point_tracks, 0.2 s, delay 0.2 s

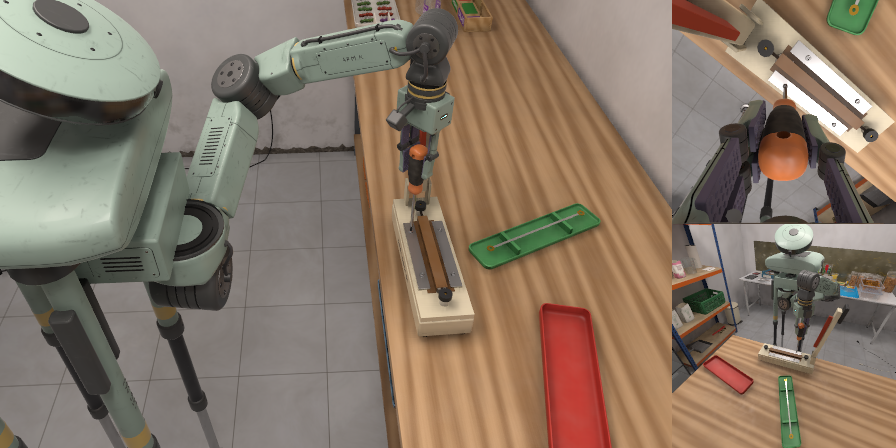R 152 -110 1079, 1 74 68, 68 49 -54, 31. Base. Camera 889, -1 -73 -68
0: (423.6, 106.2, 0.998)
1: (407.1, 157.0, 1.093)
2: (428.1, 169.1, 1.066)
base: (0.000, 0.000, 0.000)

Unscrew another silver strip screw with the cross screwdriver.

0: (420.9, 107.0, 1.000)
1: (404.0, 164.5, 1.080)
2: (426.3, 163.0, 1.082)
